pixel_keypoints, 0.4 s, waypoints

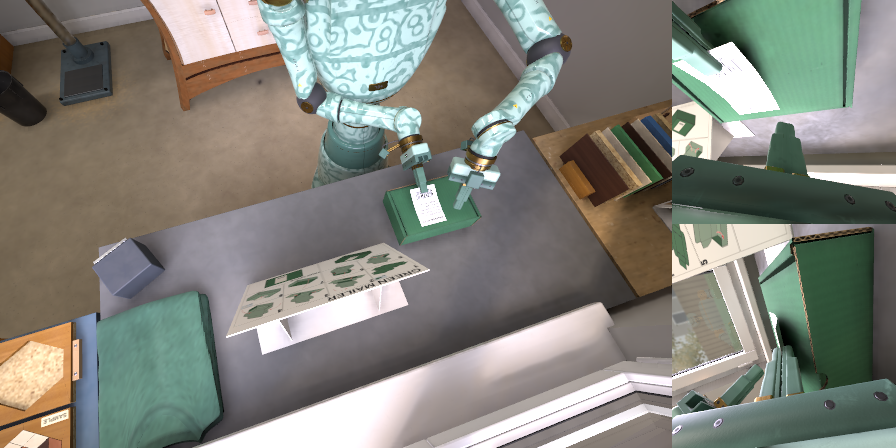R 255 -103 880, 25 97 -2, -9 4 99, 0. L 333 -55 818, -13 77 63, 97 24 -9, 0. Base. Camera 872, 0 -37 -93

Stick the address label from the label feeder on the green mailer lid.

R574389507587447503583448512 L615427528604485525595481526 B500500500
